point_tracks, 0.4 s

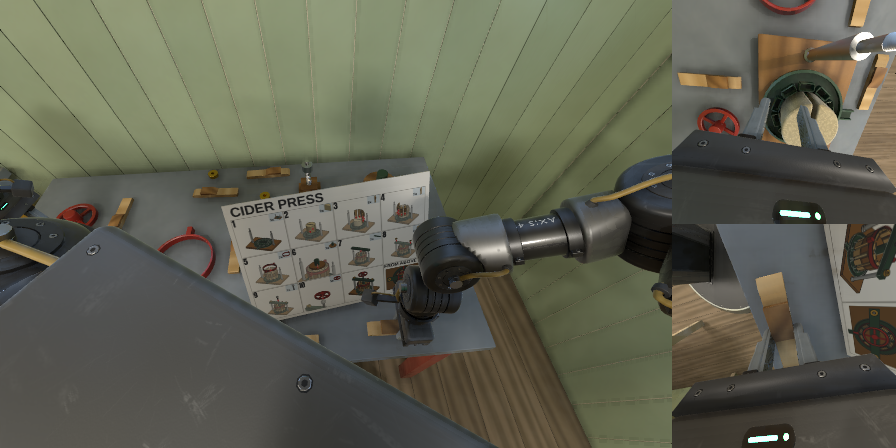R 139 220 611, -4 57 82, -6 -82 57, 27. L -628 30 615, 12 59 80, -8 81 -58, 39. Base. Camera 684, 0 -57 -82
0: (414.2, 306.8, 0.513)
1: (401.5, 336.7, 0.598)
2: (397.3, 314.3, 0.625)
10: (-15.8, 200.7, 0.519)
11: (36.0, 248.5, 0.598)
12: (54.3, 225.6, 0.632)
base: (0.000, 0.000, 0.000)

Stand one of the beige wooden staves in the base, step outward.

0: (396.1, 270.9, 0.463)
1: (369.7, 301.4, 0.552)
2: (370.6, 291.6, 0.564)
10: (26.2, 180.2, 0.511)
11: (85.6, 226.4, 0.594)
12: (103.2, 205.3, 0.614)
